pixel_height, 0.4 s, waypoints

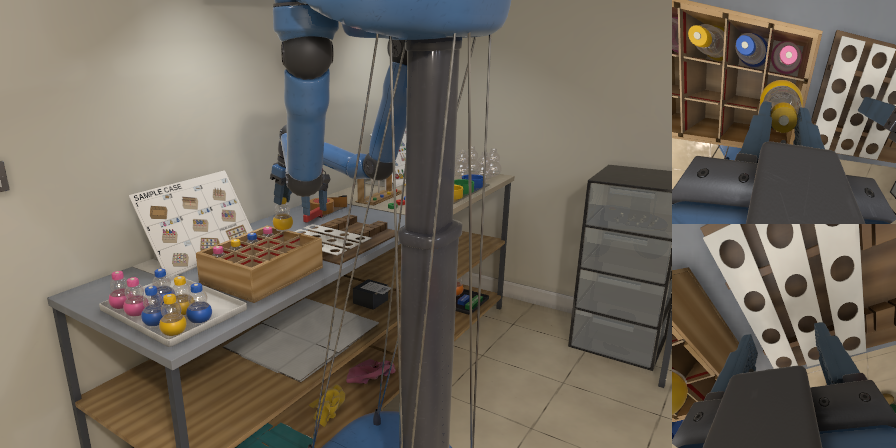R -92 590 1948, 0 100 0, 74 0 68, 68. L -192 505 1797, -21 97 15, 60 0 80, 29. Base. Camera 740, -1 32 95, 100 3 0

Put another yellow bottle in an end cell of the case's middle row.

R314208151 L282214178500501500498 B500500500
